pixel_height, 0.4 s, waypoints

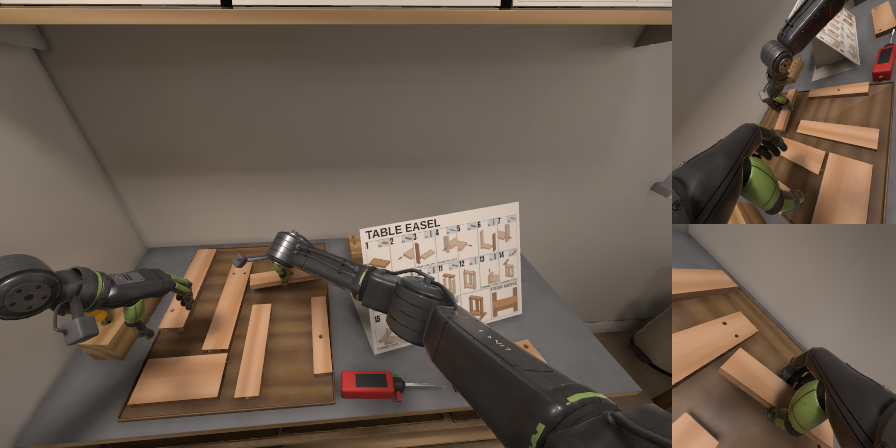R -148 590 525, 0 100 3, -25 -3 97, 34, tips 16 19 124, 21 67 125, 4 67 125, -12 66 122, -27 64 110. L -320 460 300, -1 100 3, -59 2 -81, 60, tips 15 -10 125, 21 -84 125, 4 -84 125, -12 -85 122, -28 -87 109. Base. Head -13 38. Camera 636, 0 61 79, 100 0 0

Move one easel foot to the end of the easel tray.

R284275039499496500485t501543484i499478492m500488496r501494498l500500500 L167316176500500500501t500500500i500500500m500500500r500500500l500500500 B500500500
